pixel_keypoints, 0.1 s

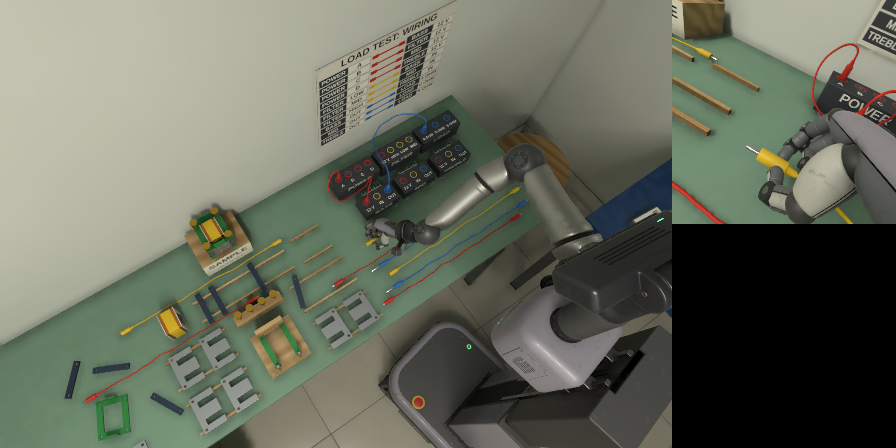R 101 53 1381, -42 58 69, -56 -77 30, 2, tips 15 27 90, 15 47 92, 5 37 54, -8 35 48. Base. Camera 1329, 1 -40 -92

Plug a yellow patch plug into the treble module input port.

R555486494536524498533519496t500504498i501495498m500500500r500500500 B500500500
